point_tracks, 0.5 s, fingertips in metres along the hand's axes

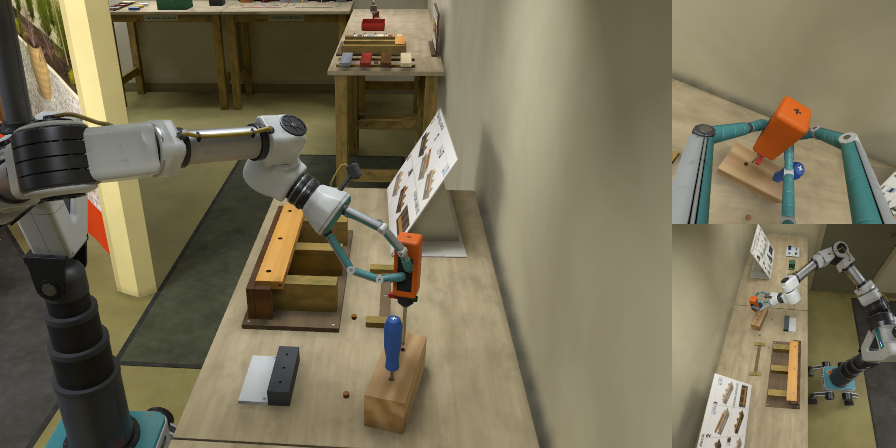R 120 75 1090, 80 59 -1, -29 37 -88, 33, tips 0 -33 198, 9 15 196, -10 15 196. Base. Camera 815, -2 -89 -45
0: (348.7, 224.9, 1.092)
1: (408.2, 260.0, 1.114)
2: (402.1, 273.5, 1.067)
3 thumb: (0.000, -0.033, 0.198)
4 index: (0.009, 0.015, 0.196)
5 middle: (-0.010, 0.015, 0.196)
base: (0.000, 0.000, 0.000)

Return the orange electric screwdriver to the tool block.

0: (346.2, 233.2, 1.098)
1: (405.1, 268.1, 1.115)
2: (400.7, 279.1, 1.082)
3 thumb: (-0.001, 0.008, 0.184)
4 index: (-0.006, -0.015, 0.185)
5 middle: (0.012, -0.008, 0.185)
